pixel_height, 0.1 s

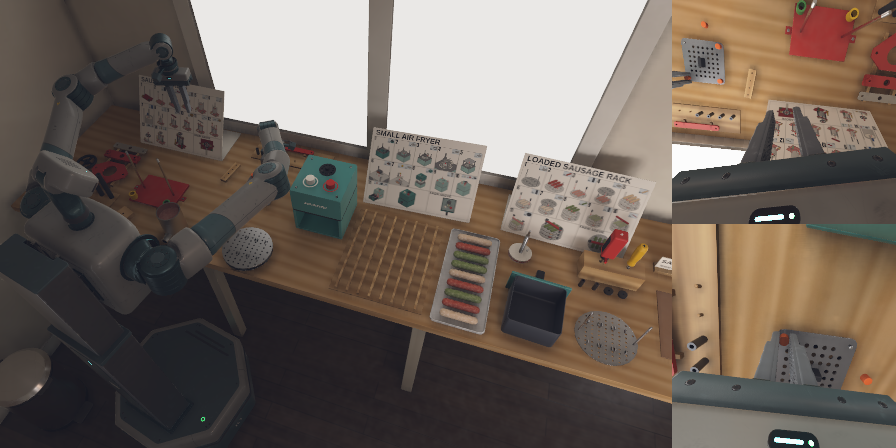R -296 1412 1373, 0 100 0, -33 0 -95, 15. L -631 1128 1486, 0 100 -1, -100 0 7, 31. Base. Camera 1446, -3 78 62, 100 4 0

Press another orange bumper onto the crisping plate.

R277179027500500500485 L182107318 B500500500
